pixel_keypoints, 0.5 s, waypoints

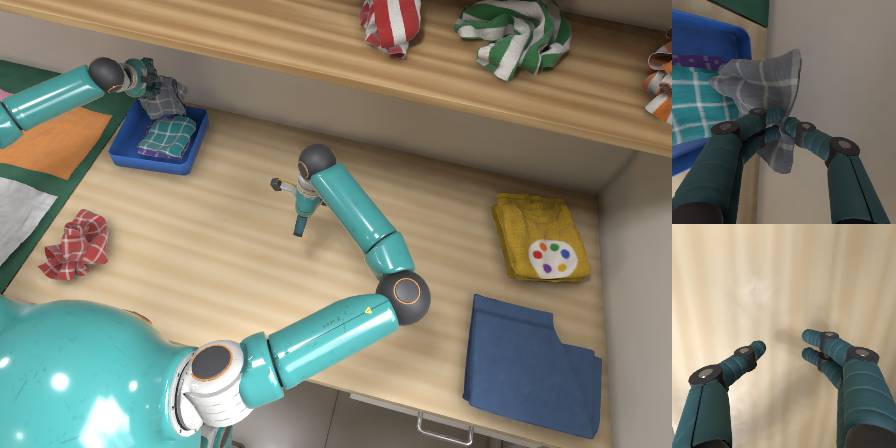R -80 -8 1095, -19 46 86, 19 -85 50, 40, tips 0 -29 146, 12 28 147, -12 28 147. L -484 -383 1247, 7 -25 97, 14 -96 -26, 0, tips 0 8 143, 12 -7 144, -12 -9 144. Base. Camera 1842, 6 -53 -84

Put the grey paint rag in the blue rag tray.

R472454500462508502468480498t500500500i500500500m500500500 L300326535320342538318353532t500478487i500517491m500518492
